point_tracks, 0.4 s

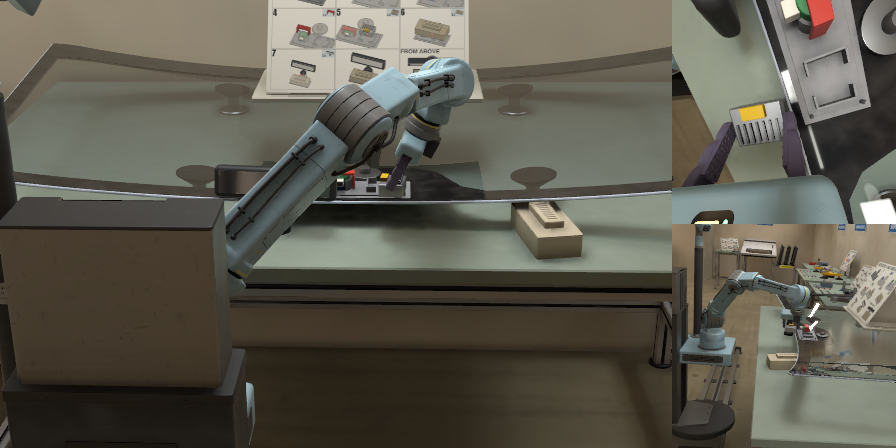R 112 -95 2009, -42 80 42, 19 -38 91, 55. Base. Camera 1632, -1 -93 -38
0: (425.6, 116.3, 1.959)
1: (392.8, 178.3, 1.975)
2: (398.4, 164.7, 2.043)
base: (0.000, 0.000, 0.000)

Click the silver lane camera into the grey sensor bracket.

0: (422.2, 112.6, 1.972)
1: (392.8, 175.1, 1.984)
2: (392.0, 163.0, 2.046)
